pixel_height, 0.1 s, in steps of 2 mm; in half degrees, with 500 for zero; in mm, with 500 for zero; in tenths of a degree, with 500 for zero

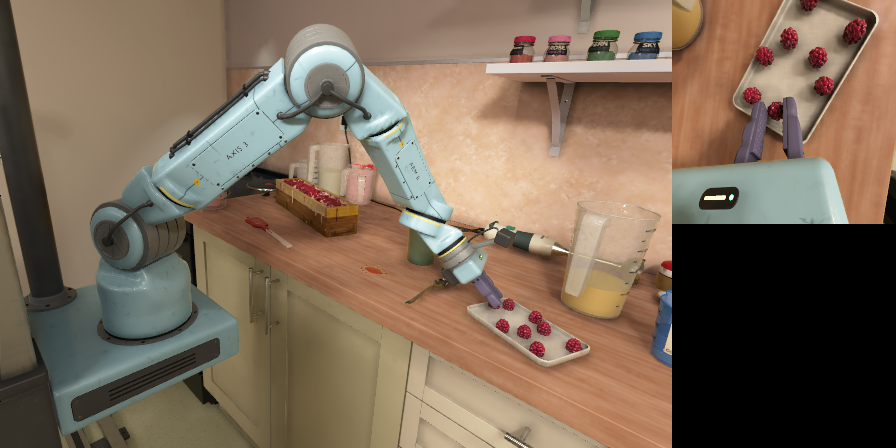R 302 322 605, 65 68 -34, -46 0 -89, 19. Base. Camera 1269, 2 31 95, 100 -5 0

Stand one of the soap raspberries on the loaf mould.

R488280487500497500495 B500500500
